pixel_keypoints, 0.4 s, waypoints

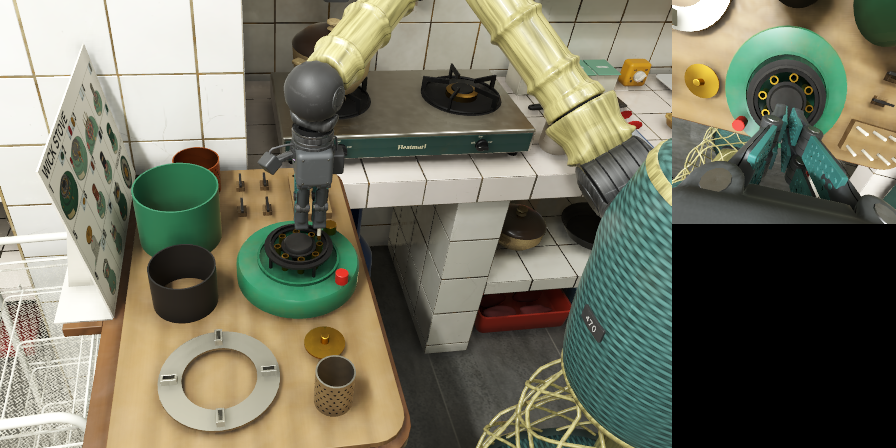R -44 -12 1047, -5 78 63, -16 -63 76, 5. Camera 800, 6 -77 -63

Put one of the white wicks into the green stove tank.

R475407506474501508473490504
